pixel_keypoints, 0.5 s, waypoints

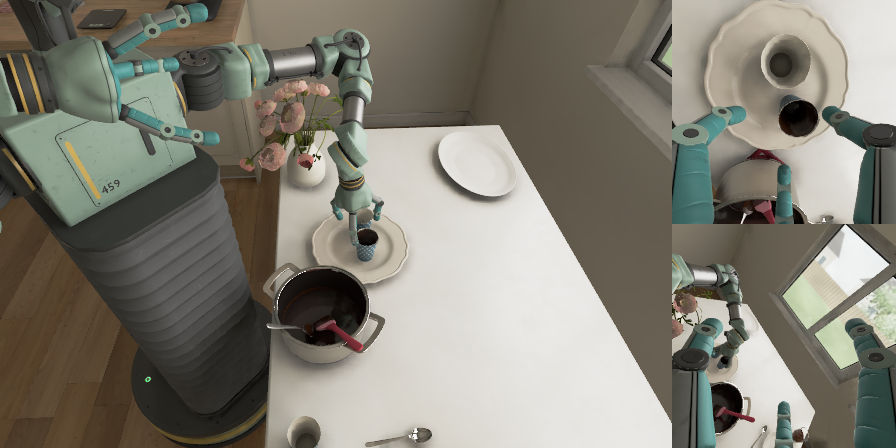R -183 -188 509, 80 -26 54, 60 42 -68, 142, tips 0 -82 147, 71 41 147, -71 41 147. L 55 1 1065, 12 65 75, 92 -36 17, 95, tips 0 56 146, 48 -28 146, -48 -28 147. Camera 919, 0 -68 -73

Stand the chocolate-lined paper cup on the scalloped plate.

R246286500 L505430466530470470489495469t500500500i500500500m500500500
